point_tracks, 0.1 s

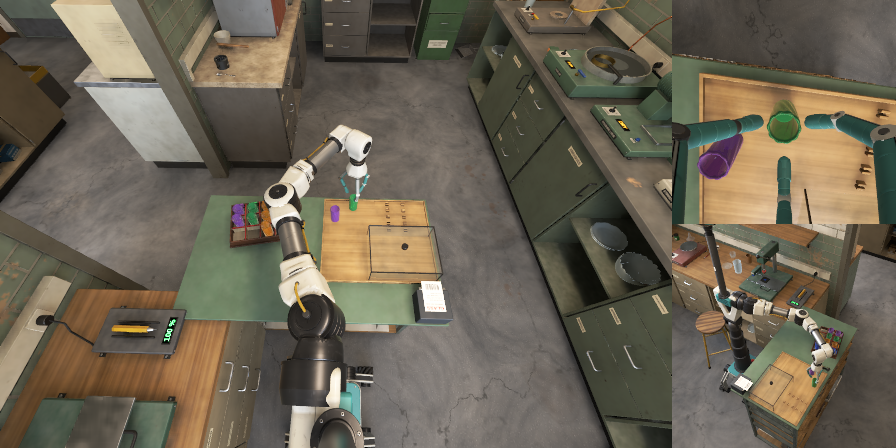R 83 -137 1213, 0 52 85, 92 34 -21, 51, tips 0 -32 199, 27 16 200, -27 16 199. Base. Head -88 58. Camera 1079, 0 -52 -85
0: (355.0, 174.7, 1.110)
1: (346.0, 190.2, 1.220)
2: (360.6, 195.1, 1.205)
3: (0.000, -0.032, 0.199)
4: (0.027, 0.016, 0.200)
5: (-0.027, 0.016, 0.199)
base: (0.000, 0.000, 0.000)
head: (-1.537, 1.013)

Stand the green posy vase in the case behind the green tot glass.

0: (354.8, 175.7, 1.116)
1: (345.8, 191.1, 1.225)
2: (360.4, 196.1, 1.210)
4: (0.026, 0.016, 0.199)
head: (-1.536, 1.013)
